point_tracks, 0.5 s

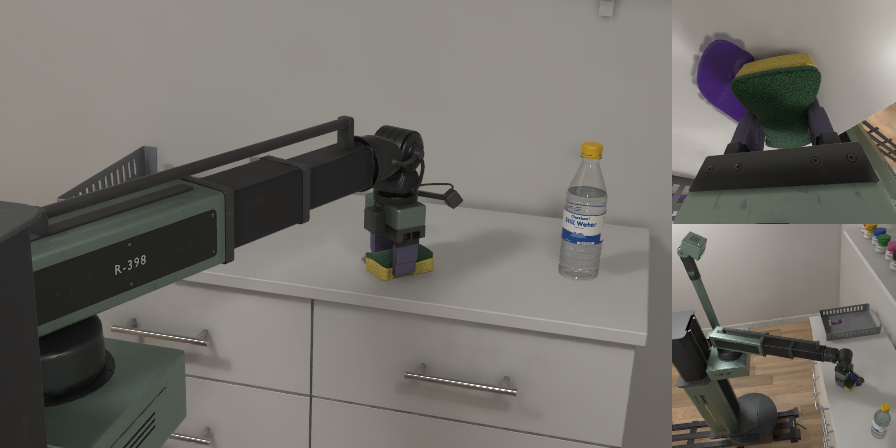R 91 58 1661, -1 94 34, 51 30 -80, 50. Base. Camera 646, 2 -94 -35
0: (394.7, 187.8, 1.620)
1: (380.1, 252.4, 1.689)
2: (404.8, 266.8, 1.632)
base: (0.000, 0.000, 0.000)

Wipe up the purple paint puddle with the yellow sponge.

0: (381.6, 181.5, 1.649)
1: (367.8, 245.1, 1.718)
2: (390.8, 258.9, 1.664)
